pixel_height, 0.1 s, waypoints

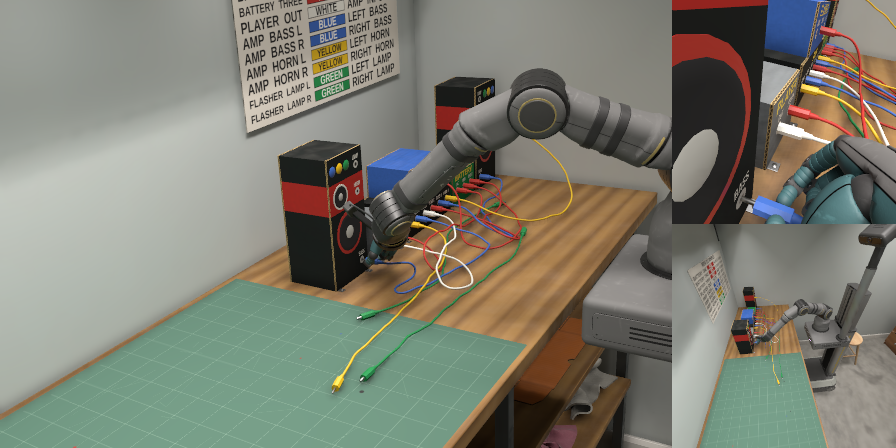R 27 640 1453, -49 83 29, 61 9 79, 3, tips 15 27 91, 16 47 92, 5 37 54. Base. Camera 664, -3 35 93, 100 7 0

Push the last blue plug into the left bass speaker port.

R371263024500500500497t501504499i501496498m500500500 B500501500
